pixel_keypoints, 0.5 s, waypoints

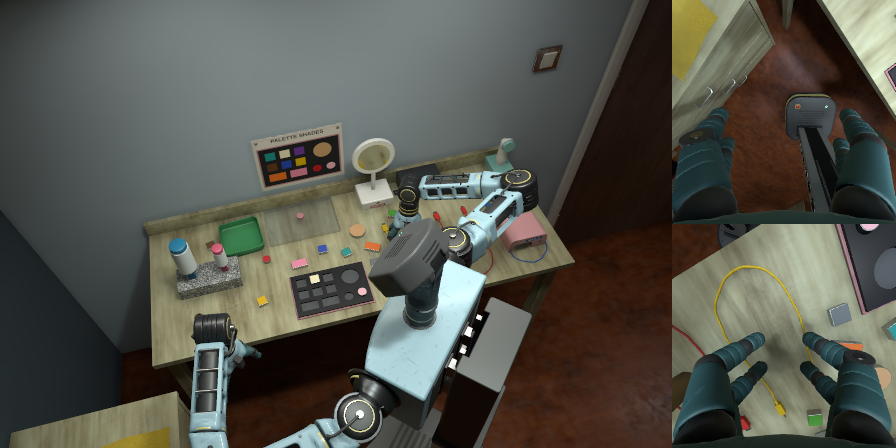R 222 61 1681, 2 74 67, -98 -13 17, 38, tips 19 -27 131, 19 27 131, -19 26 131, -19 -27 131. L -242 358 1263, 6 63 77, 52 -68 52, 112, tips 19 66 131, 19 -66 131, -19 -66 131, -19 66 131. Base. Camera 1440, -5 -63 -78

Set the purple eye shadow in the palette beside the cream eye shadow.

R618441541622478546610468552t500500500i500500500m500500500r500500500 L388688500415688500382755500 B500500500
